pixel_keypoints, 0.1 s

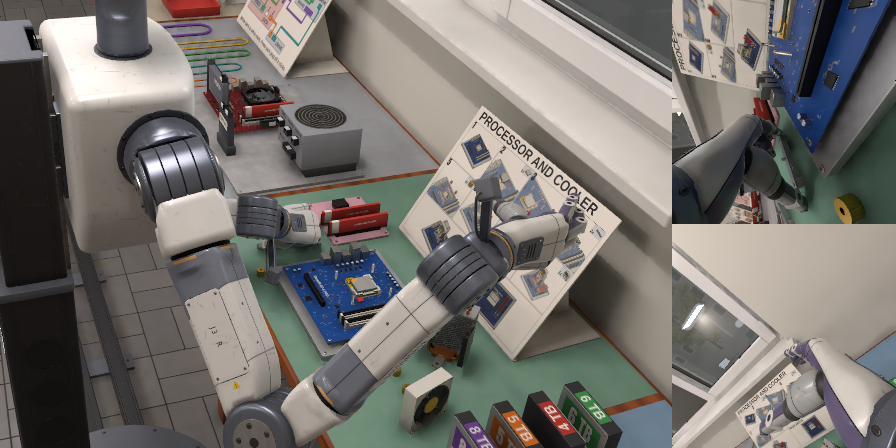R 257 -34 1155, 7 -47 88, 99 12 -1, 96, tips 15 -12 123, 21 106 124, 4 106 125, -13 107 122, -28 104 102. L -87 36 1707, -27 23 94, -95 11 -30, 70, tips 15 13 123, 15 -101 125, 6 -43 74, -10 -40 66, -22 -39 60. Camera 1008, 8 -82 -56

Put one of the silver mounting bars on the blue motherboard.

L469506500436529501474522499t500490502i499504500m500500501r500500500l500500501
